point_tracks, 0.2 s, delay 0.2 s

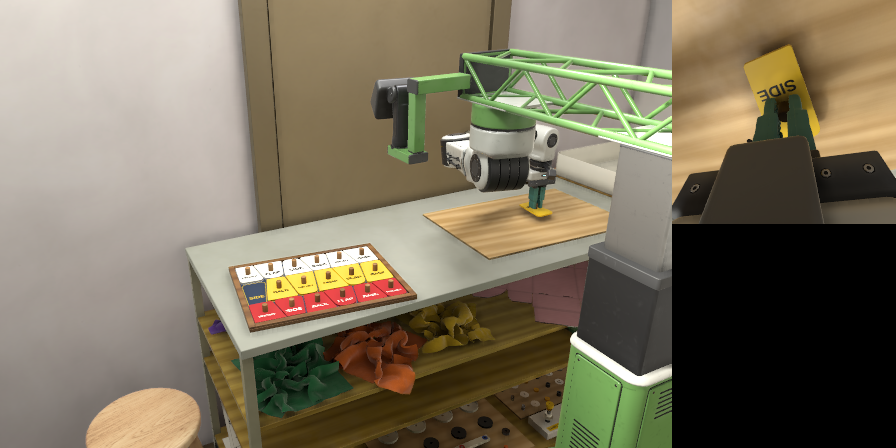R 661 -66 1925, 3 92 40, 96 -13 23, 12. Base. Camera 762, -3 -92 -39
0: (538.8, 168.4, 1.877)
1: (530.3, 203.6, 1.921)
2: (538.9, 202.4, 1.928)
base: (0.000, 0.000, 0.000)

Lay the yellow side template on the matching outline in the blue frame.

0: (524.2, 162.5, 1.834)
1: (518.0, 198.7, 1.878)
2: (522.7, 197.5, 1.886)
